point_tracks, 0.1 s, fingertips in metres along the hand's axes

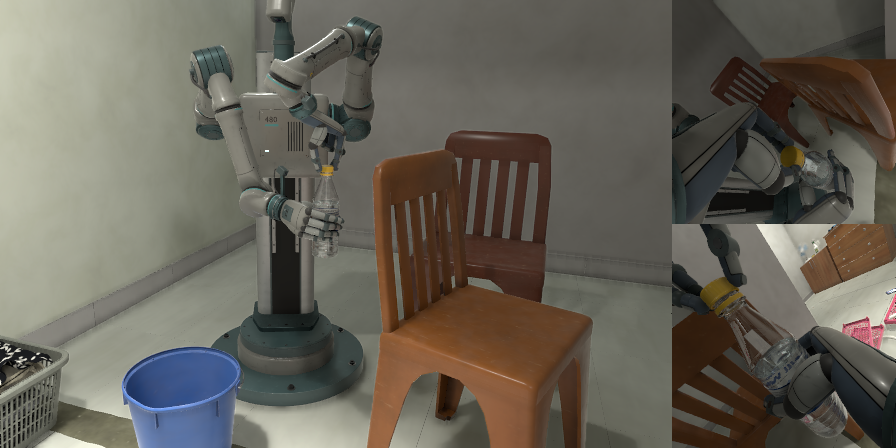R 2 -8 1271, 96 23 19, 13 24 -96, 38, tips 15 11 123, 21 67 123, 4 61 123, -13 66 119, -28 73 108. L -14 -137 1245, -1 96 27, -85 13 -50, 24, tips 15 -19 122, 23 -57 122, 7 -57 123, -8 -29 64, -17 -31 57. Camera 960, 2 -97 -26
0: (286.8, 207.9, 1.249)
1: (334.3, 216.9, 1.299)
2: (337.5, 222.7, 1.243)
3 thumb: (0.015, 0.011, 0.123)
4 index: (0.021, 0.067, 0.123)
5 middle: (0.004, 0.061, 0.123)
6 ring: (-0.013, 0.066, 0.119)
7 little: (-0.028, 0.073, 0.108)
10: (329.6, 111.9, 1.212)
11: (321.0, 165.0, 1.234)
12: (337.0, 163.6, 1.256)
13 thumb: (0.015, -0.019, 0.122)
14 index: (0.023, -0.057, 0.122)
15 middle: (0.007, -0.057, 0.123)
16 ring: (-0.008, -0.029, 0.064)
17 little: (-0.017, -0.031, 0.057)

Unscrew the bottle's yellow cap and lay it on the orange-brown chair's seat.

0: (287.0, 208.2, 1.249)
1: (334.8, 217.8, 1.292)
2: (337.2, 222.3, 1.251)
3 thumb: (0.015, 0.015, 0.122)
4 index: (0.020, 0.061, 0.121)
5 middle: (0.004, 0.057, 0.121)
6 ring: (-0.012, 0.063, 0.118)
7 little: (-0.027, 0.070, 0.108)
10: (328.1, 110.3, 1.216)
11: (324.1, 163.5, 1.237)
12: (330.7, 161.9, 1.260)
13 thumb: (0.018, -0.047, 0.113)
14 index: (0.021, -0.048, 0.119)
15 middle: (0.005, -0.043, 0.115)
16 ring: (-0.009, -0.029, 0.063)
17 little: (-0.016, -0.031, 0.058)
